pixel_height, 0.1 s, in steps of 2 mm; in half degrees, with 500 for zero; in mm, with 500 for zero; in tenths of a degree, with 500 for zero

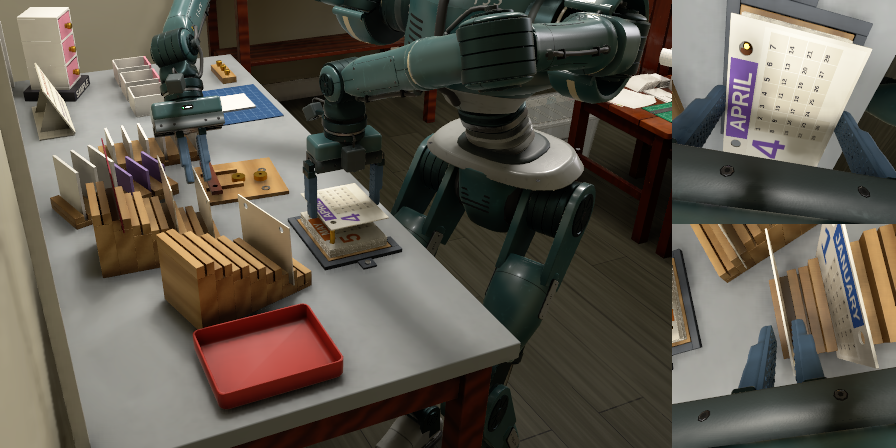R -222 559 1112, 19 83 -53, -94 0 -34, 16. L 14 601 1094, 0 100 0, 92 0 40, 99. Base. Camera 1464, 0 51 86, 100 0 0

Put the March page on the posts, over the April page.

R198177451500500500484 L342206428500501500494 B500500500
